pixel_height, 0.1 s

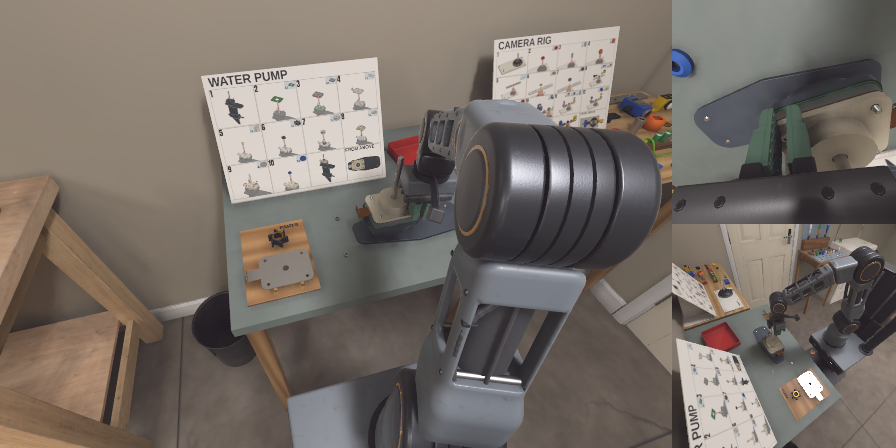R 174 491 473, -3 100 2, -99 -3 -10, 9. Base. Head -14 49. Camera 590, 0 75 66, 100 0 0

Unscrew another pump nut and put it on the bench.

R420208099502440499491
